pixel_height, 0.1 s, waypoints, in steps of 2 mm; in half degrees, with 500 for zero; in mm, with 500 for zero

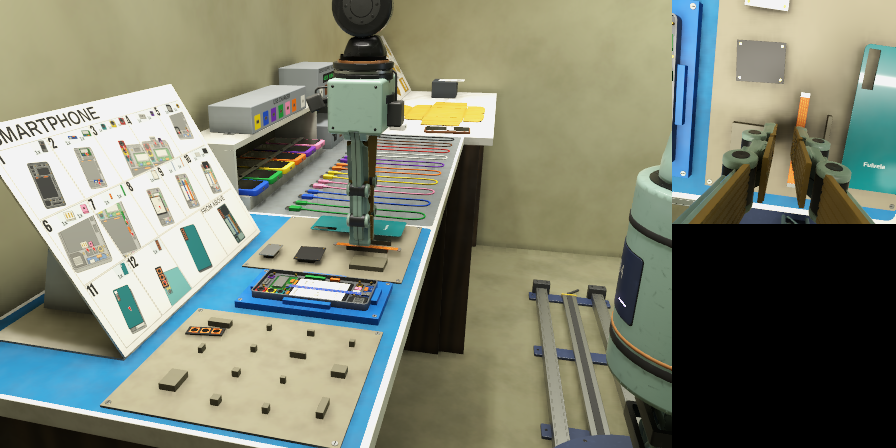R 39 332 881, 0 100 -1, 26 1 97, 18. Camera 1181, 0 35 94, 100 1 0

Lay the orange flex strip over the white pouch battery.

R363229421502500499500
